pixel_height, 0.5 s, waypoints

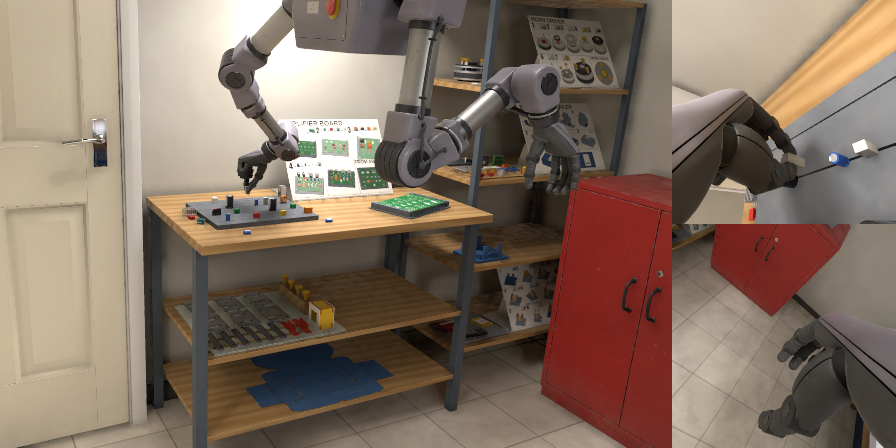R 457 281 1388, -15 98 -15, 85 21 49, 60, tips 15 9 125, 24 84 126, 5 84 125, -14 85 122, -36 84 110. L -258 485 2094, -27 95 -16, 75 10 -66, 0, tips 14 -37 124, 21 -55 125, 5 -45 63, -12 -42 56, -28 -40 51. Base. Camera 564, 2 27 96, 100 -6 0

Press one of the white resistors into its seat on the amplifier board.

R541184283500500500501t500500500i500500500m500499500r500501500l500500500 L267186093466527488500t504483493i499517492m500500500r500500500l500500500 B499500500
